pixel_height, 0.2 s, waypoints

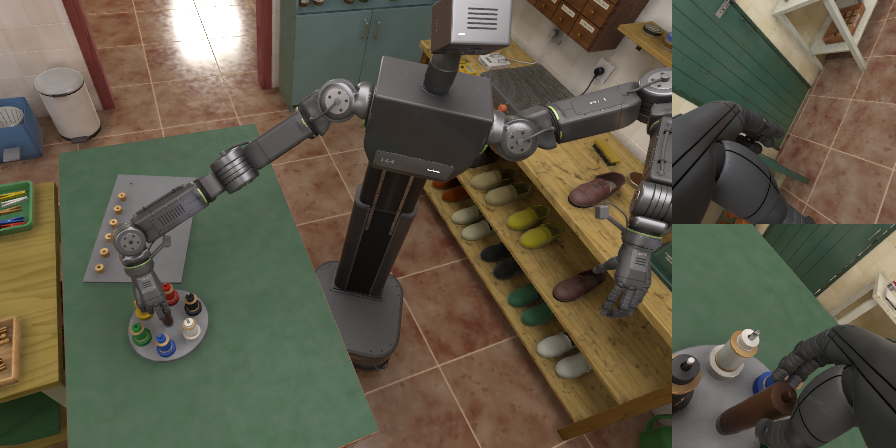R -314 1036 485, 0 100 0, 50 0 -87, 32, tips 13 17 104, 20 62 106, 5 62 105, -8 34 55, -18 33 50. L 640 713 420, 0 100 0, 18 0 98, 81, tips 13 10 103, 18 -89 104, 3 -90 105, -11 -90 102, -24 -88 86. Base. Camera 1156, 10 79 60, 99 -12 0

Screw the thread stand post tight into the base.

R161305119501502500501t500500500i500500500m500500500l501499501 L601290443 B500500500
